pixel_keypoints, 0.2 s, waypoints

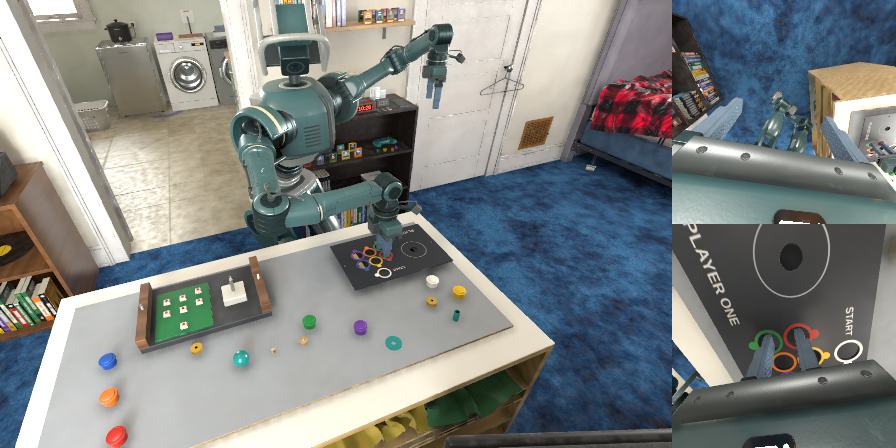R 137 73 1043, 3 80 60, 36 55 -76, 29. L 344 -443 1287, 2 81 58, -2 58 -81, 110. Base. Camera 1573, -2 -81 -58

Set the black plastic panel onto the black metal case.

R548487502 L599260500 B500500500
